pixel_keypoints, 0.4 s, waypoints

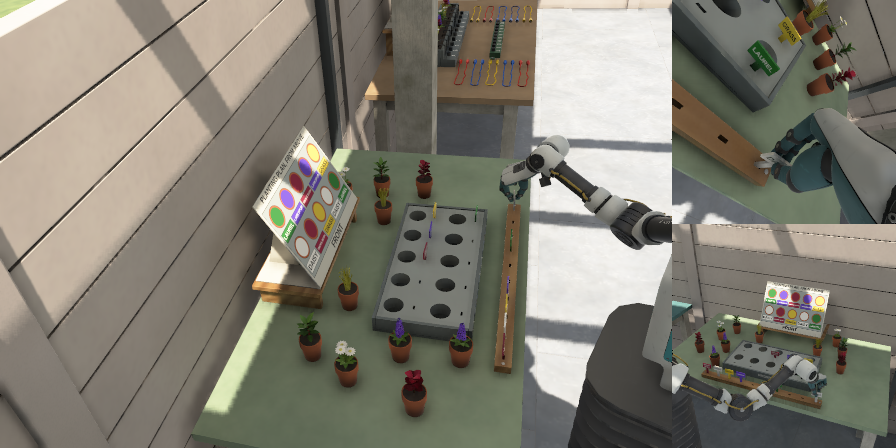R 561 -88 1882, 21 61 77, -95 -5 30, 2, tips 15 37 125, 24 53 126, 6 55 126, -10 40 66, -21 39 59. Base. Camera 1161, -9 -79 -61

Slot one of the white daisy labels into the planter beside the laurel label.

R676413495678451496674451495t503522490i497490495m499490494r500500497l500500497 B500500500
